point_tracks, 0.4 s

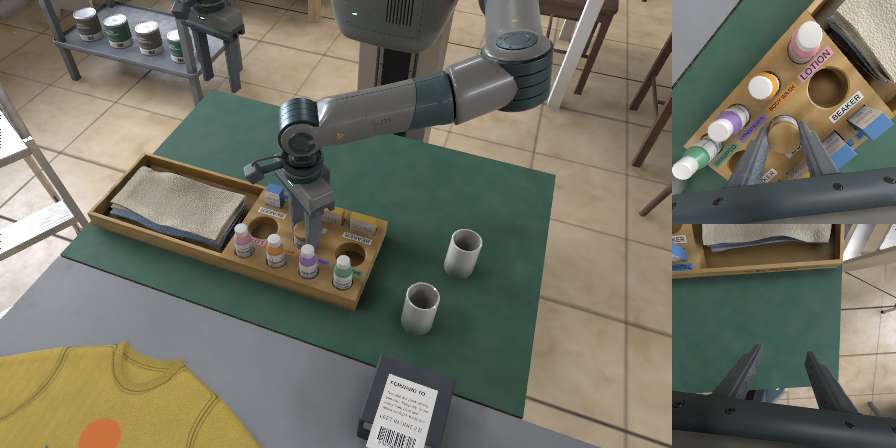R -249 -315 1127, -2 65 76, -84 -42 34, 66. L -58 20 987, -2 65 76, -54 -64 54, 44. Camera 1579, 2 -65 -76
0: (211.9, 26.9, 1.036)
1: (236.1, 85.2, 1.112)
2: (205.7, 72.3, 1.141)
10: (302.7, 189.7, 0.896)
11: (296.2, 222.9, 1.005)
12: (313.2, 244.7, 0.970)

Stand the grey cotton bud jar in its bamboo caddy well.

0: (211.9, 27.0, 1.036)
1: (236.0, 85.2, 1.112)
2: (205.6, 72.3, 1.141)
10: (302.6, 189.7, 0.897)
11: (292.9, 218.6, 1.013)
12: (316.7, 249.3, 0.964)
